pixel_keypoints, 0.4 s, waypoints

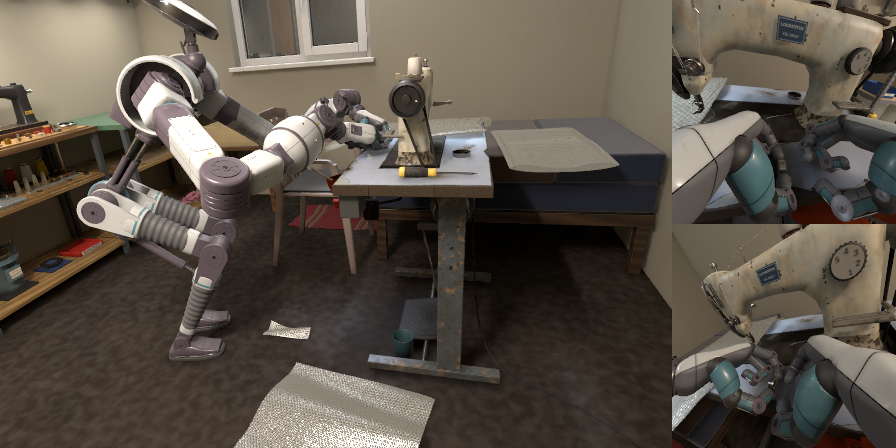R 104 -271 1537, 18 29 94, 98 -1 -18, 13, tips 24 34 133, 26 82 135, 8 54 93. L 136 -267 1569, -7 96 -28, -98 -2 19, 13, tips 24 -34 133, 26 -81 136, 9 -55 79. Base. Camera 1132, -8 -92 -39

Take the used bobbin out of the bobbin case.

R524359500523384501535384499t500500500i500500500m500500500 L537344500530388501542388499t500500500i499500499m500501500 B500500500
